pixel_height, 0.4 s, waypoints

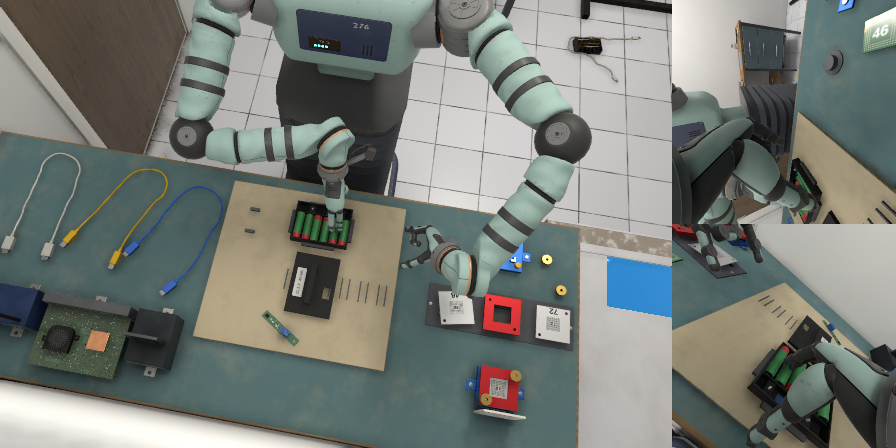R 35 1152 491, 16 98 11, -17 14 -97, 81, tips 13 -11 103, 18 88 104, 4 89 105. L 176 1102 380, -67 74 7, -17 -7 -98, 50, tips 12 3 105, 12 -82 105, 6 -37 62. Base. Camera 1200, 2 93 37, 100 -2 0

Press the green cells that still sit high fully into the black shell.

R324210057504500499500t500500500i500501500m500501501 L406246098500500500501t500500500i500500500m500500500 B500500500
